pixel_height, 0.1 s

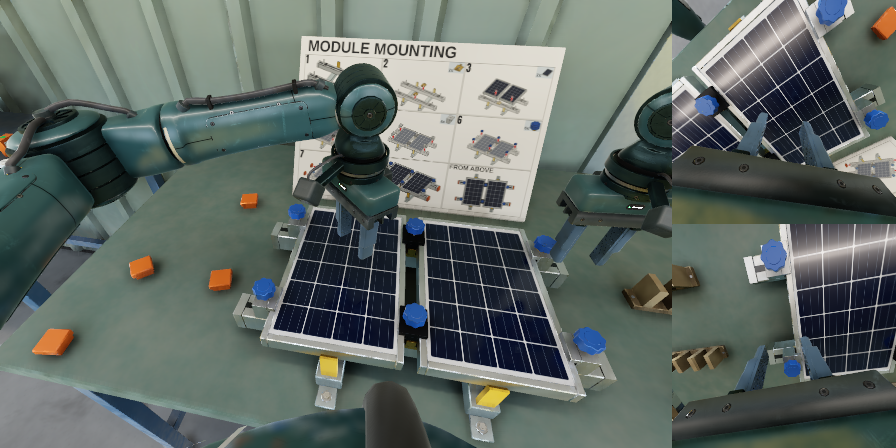R 354 339 300, 2 100 -2, -99 2 11, 46. L 28 337 330, -1 100 0, -53 0 85, 46. Base. Head 8 43. Camera 509, 0 68 73, 100 0 0

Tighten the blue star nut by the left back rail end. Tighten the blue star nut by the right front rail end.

R583259173499440501500 L343228174500441500500 B500500500
